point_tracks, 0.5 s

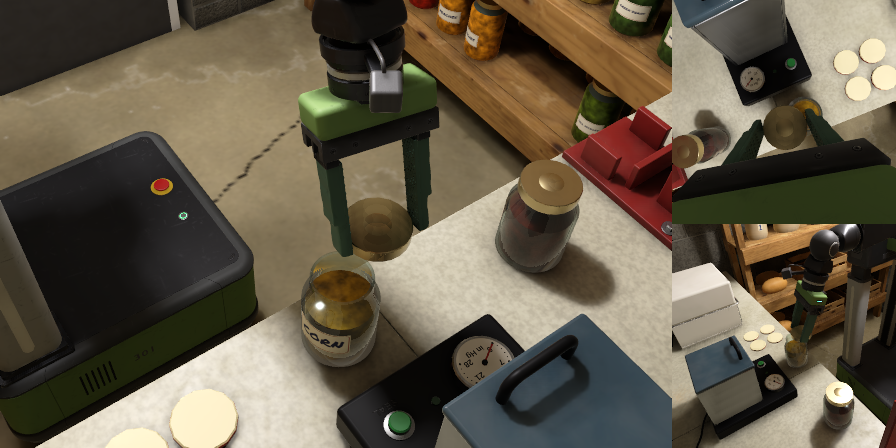R 42 2 759, 11 83 55, -91 31 -28, 68. Camera 759, 3 -62 -78
0: (368.0, 110.0, 0.693)
1: (420.6, 211.3, 0.771)
2: (336.8, 240.4, 0.746)

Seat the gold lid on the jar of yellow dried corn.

0: (324.6, 133.4, 0.674)
1: (380.9, 226.3, 0.758)
2: (314.7, 266.8, 0.727)
